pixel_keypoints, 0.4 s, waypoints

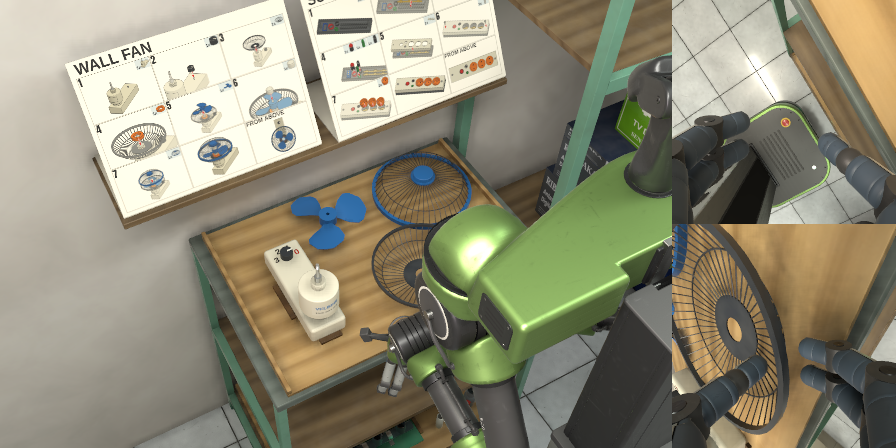R 285 153 1767, -47 16 87, 57 81 16, 24, tips 0 -21 146, 12 19 146, -12 19 146. L 107 302 1616, -19 68 71, 17 -69 71, 51, tips 0 35 145, 12 -34 147, -12 -34 147. Base. Camera 2354, -1 -64 -77

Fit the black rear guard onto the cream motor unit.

R663594500623592500632610500t500505500i500496500m500496500 L567670500554698501549745499t500500501i500500500m500500500 B500500500
